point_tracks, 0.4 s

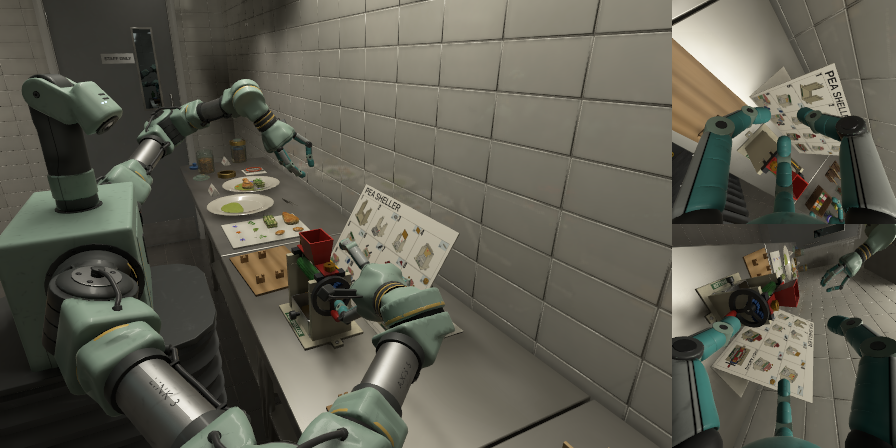R 42 95 764, -26 -11 96, 56 -83 5, 108, tips 0 -62 146, 54 31 147, -54 31 147. L -94 -155 1190, 57 71 41, 75 -65 8, 36, tips 0 26 147, 22 -13 147, -22 -13 146. Base. Camera 618, -2 -93 -37
0: (382.5, 293.7, 0.649)
1: (338.5, 305.2, 0.761)
2: (377.8, 245.9, 0.768)
3: (0.000, -0.062, 0.146)
4: (0.054, 0.031, 0.147)
5: (-0.054, 0.031, 0.147)
10: (274.8, 133.6, 1.140)
11: (309.1, 161.4, 1.192)
12: (294.1, 174.0, 1.188)
13: (0.000, 0.026, 0.147)
14: (0.022, -0.013, 0.147)
15: (-0.022, -0.013, 0.146)
base: (0.000, 0.000, 0.000)

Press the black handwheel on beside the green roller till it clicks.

done
